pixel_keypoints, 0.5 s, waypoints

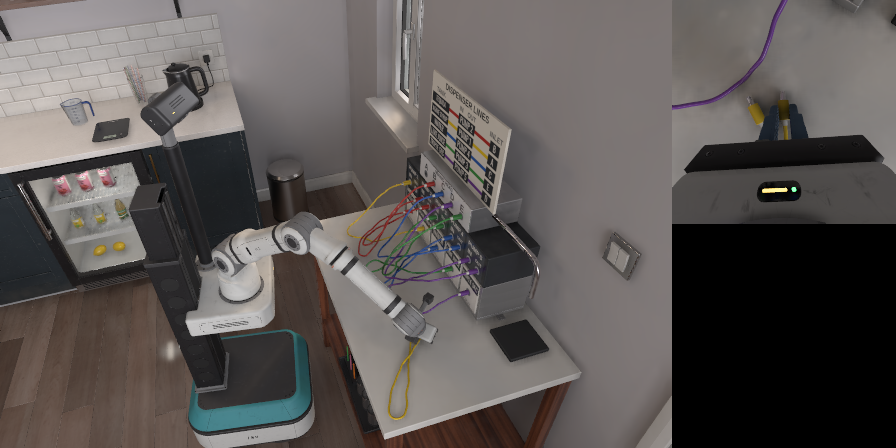R 269 339 1472, 34 38 86, 82 32 -47, 15. Base. Camera 1997, -6 -78 -63

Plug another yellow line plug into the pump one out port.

R564592398577606398583611400 B500500500
